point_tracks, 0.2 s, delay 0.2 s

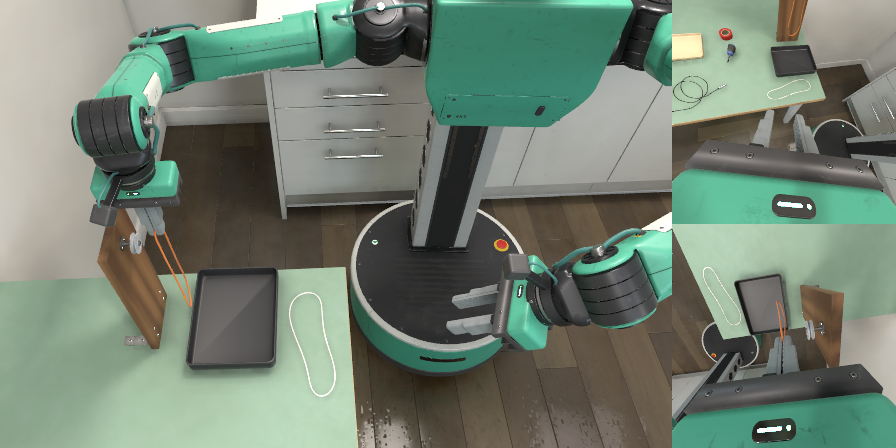R -277 3 872, 1 60 80, -100 5 -3, 0. L 171 123 777, -66 26 70, 30 -77 56, 30. Camera 1021, 0 -60 -80
0: (131.8, 172.7, 0.776)
1: (161.3, 224.5, 0.873)
2: (147.9, 225.2, 0.872)
10: (539.9, 298.9, 0.693)
11: (462.7, 297.6, 0.791)
12: (456.2, 329.0, 0.763)

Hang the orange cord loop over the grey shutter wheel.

0: (115.2, 176.4, 0.780)
1: (146.4, 227.5, 0.877)
2: (133.3, 228.2, 0.876)
10: (539.7, 298.9, 0.693)
11: (462.6, 297.7, 0.791)
12: (456.0, 329.0, 0.763)
